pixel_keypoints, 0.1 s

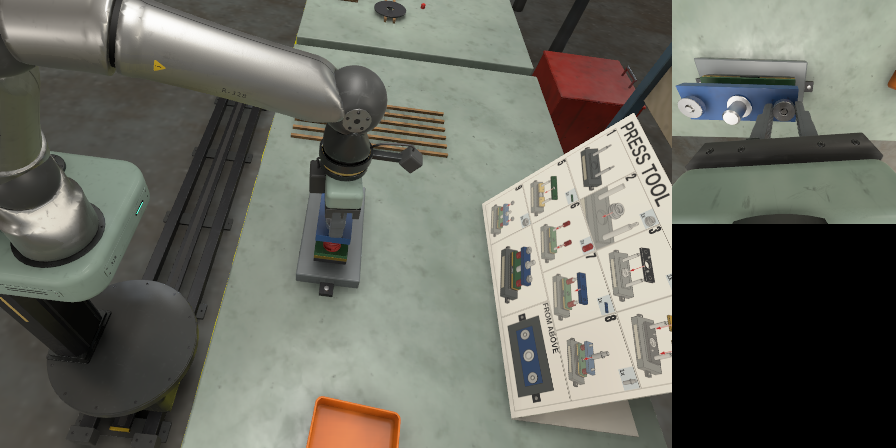R 0 -6 664, -9 61 79, 3 79 -61, 31. Base. Camera 649, 9 -61 -79

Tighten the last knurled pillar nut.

R507411498501486484495499513 B500500500
